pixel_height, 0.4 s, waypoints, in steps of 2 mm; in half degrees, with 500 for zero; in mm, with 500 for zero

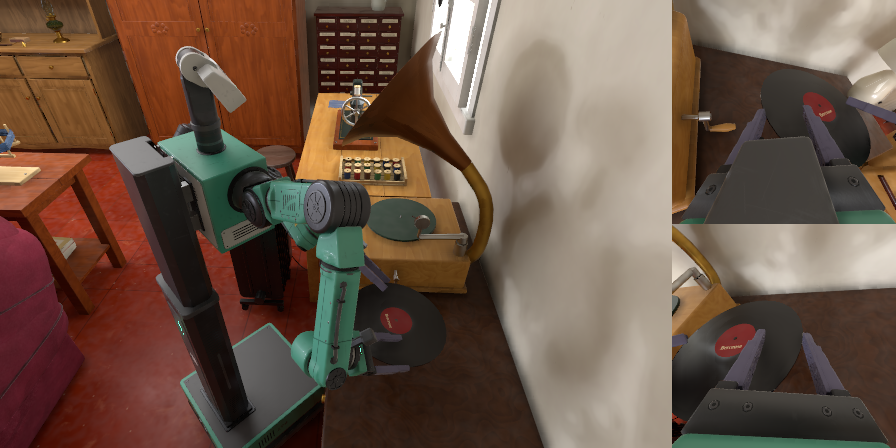R 138 744 481, 81 49 31, 16 33 -93, 55. L 123 741 690, 71 49 -50, -26 -49 -83, 55. Camera 1657, 0 62 79, 100 0 0

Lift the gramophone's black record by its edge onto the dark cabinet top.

R395373412501499500499 L380304414499501500499
